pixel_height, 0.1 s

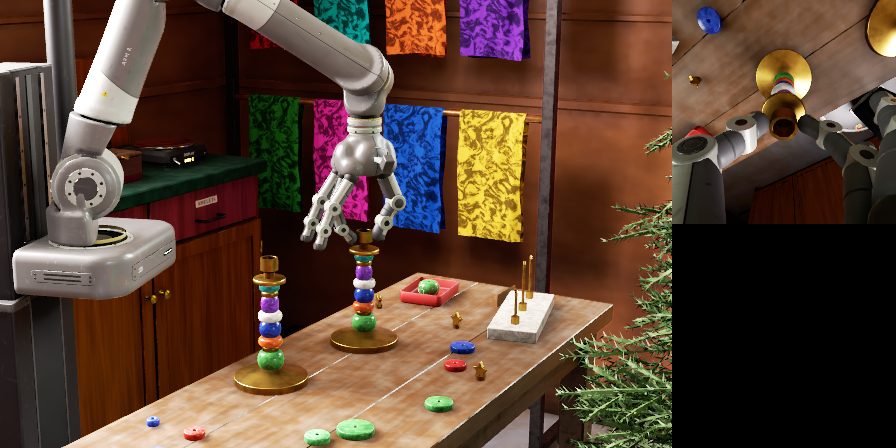R 49 459 1891, 0 100 0, -93 0 -36, 30, tips 0 -28 176, 30 95 177, 0 25 178, -30 97 176. Camera 669, 0 23 97, 100 0 0

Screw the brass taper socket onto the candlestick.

R363230211500500500507t500497500i500517491m500504500r500517490
